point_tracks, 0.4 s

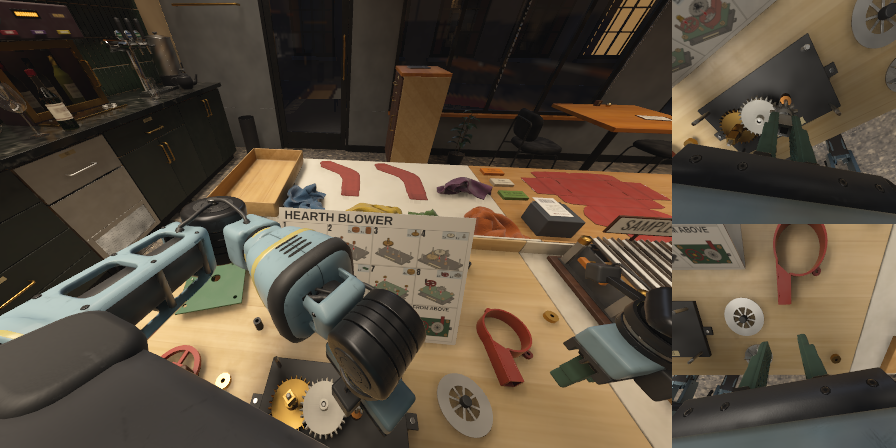R 352 220 327, 1 75 66, 99 -9 9, 36. L 38 266 351, 0 75 66, 63 51 -58, 15. Base. Camera 561, 0 -76 -65
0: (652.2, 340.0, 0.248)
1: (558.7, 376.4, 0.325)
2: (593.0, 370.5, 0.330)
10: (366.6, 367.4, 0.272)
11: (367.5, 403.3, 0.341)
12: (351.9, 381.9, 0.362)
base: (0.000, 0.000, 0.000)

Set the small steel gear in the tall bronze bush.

0: (652.0, 340.0, 0.248)
1: (558.7, 376.4, 0.325)
2: (592.9, 370.6, 0.330)
10: (364.6, 376.7, 0.282)
11: (363.2, 405.1, 0.355)
12: (354.4, 392.9, 0.367)
